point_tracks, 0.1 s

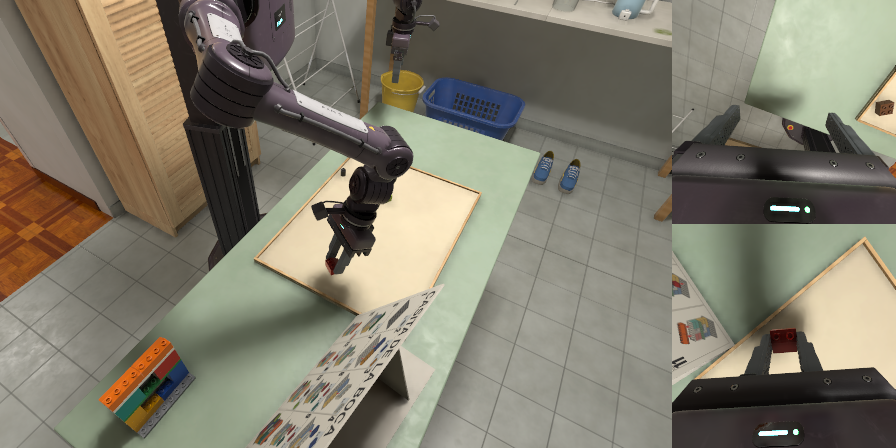R -1 82 884, -32 74 59, -42 -67 61, 31. L 195 -487 1286, -1 68 74, -22 72 -66, 110. Base. Camera 795, 1 -68 -74
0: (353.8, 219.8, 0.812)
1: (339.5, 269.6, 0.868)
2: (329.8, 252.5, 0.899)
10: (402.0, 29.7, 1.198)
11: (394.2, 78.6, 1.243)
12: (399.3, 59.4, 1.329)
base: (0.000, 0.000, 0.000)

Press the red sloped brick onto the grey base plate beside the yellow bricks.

0: (324.7, 222.9, 0.792)
1: (312.2, 270.9, 0.852)
2: (306.6, 264.8, 0.863)
10: (402.1, 29.7, 1.198)
11: (394.3, 78.7, 1.243)
12: (399.4, 59.5, 1.329)
